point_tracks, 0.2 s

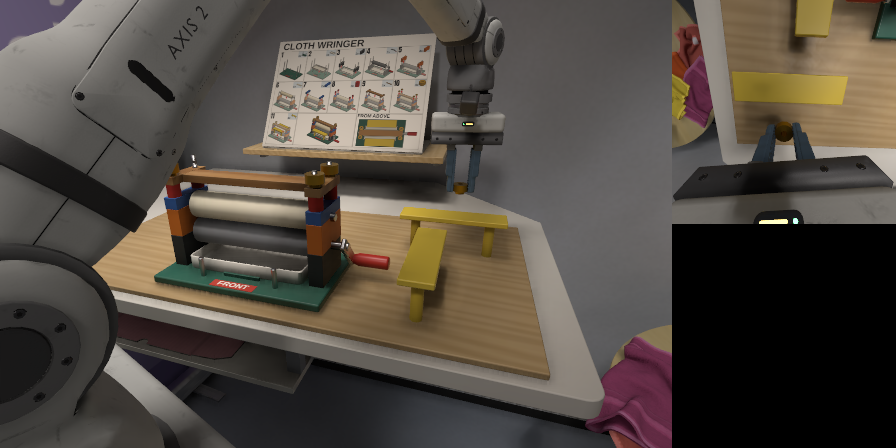R 218 -69 672, 2 93 37, -98 -6 21, 24. Camera 299, -2 -93 -36
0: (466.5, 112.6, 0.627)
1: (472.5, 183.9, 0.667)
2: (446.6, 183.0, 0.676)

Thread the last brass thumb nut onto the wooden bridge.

0: (431.6, 103.7, 0.616)
1: (435.8, 175.7, 0.664)
2: (417.0, 177.1, 0.657)
